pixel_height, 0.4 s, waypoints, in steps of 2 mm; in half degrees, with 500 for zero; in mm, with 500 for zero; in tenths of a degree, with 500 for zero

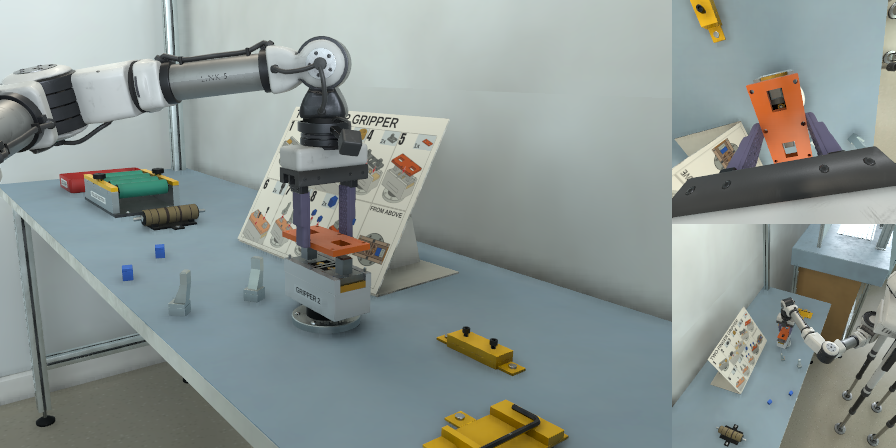R -15 217 830, 0 100 0, -81 0 -58, 59. Base. Camera 1141, 0 24 97, 100 0 0

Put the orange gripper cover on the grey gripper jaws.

R325243455500500501490 B500500500
